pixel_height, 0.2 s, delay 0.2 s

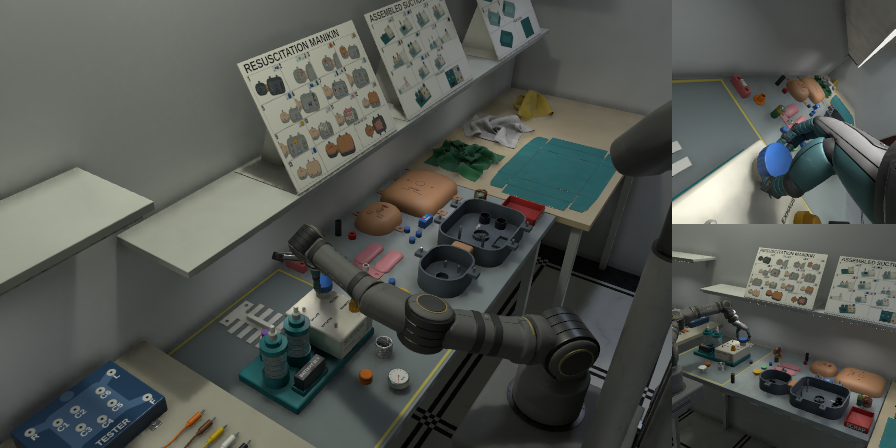R -35 895 1111, 0 100 0, 38 0 93, 42, tips 12 11 104, 21 66 106, 6 66 106. Base. Camera 1018, 0 55 84, 100 0 0

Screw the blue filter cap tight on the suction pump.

R322282123499502500514t501493500i500508500m500508500 B500500500
